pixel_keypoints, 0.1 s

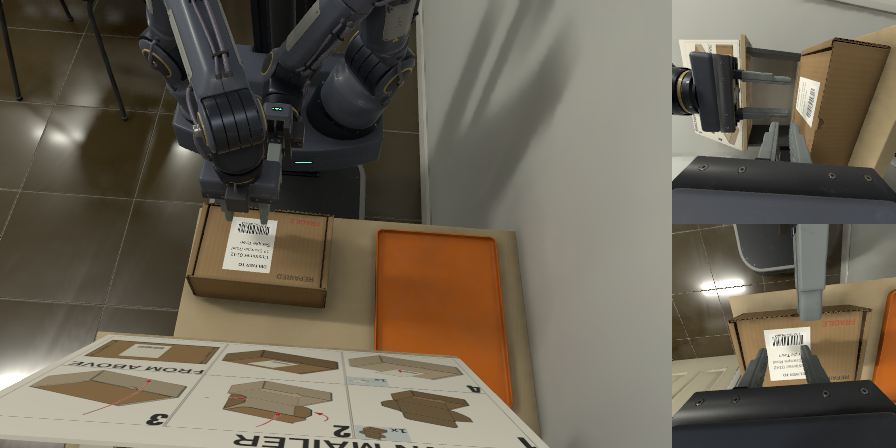R -142 -16 878, -6 50 86, 100 9 1, 44. L -106 -68 908, -7 92 -38, -5 37 93, 14. Base. Camera 890, 6 -50 -87

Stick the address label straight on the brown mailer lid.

R388392450366460456429469457 L442338485436447512434420468 B500500500
